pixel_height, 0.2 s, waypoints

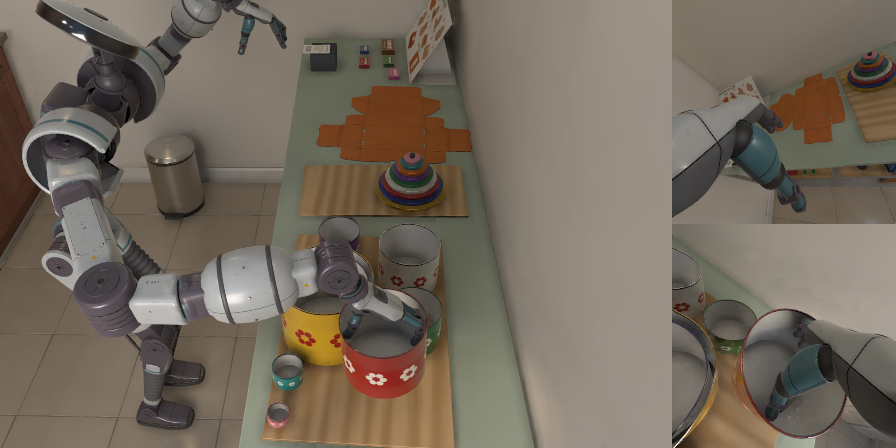R 57 1143 927, -17 99 0, 99 17 1, 119, tips 23 3 153, 30 161 129, 6 149 139. L -269 1003 2047, 0 100 0, -95 0 -33, 119, tips 21 14 152, 30 -130 154, 6 -130 154. Base. Camera 1373, -1 66 75, 100 2 0

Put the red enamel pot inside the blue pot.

R370314286500500500500t492432446i504507494m493529475 L261045370500500500500 B500500500
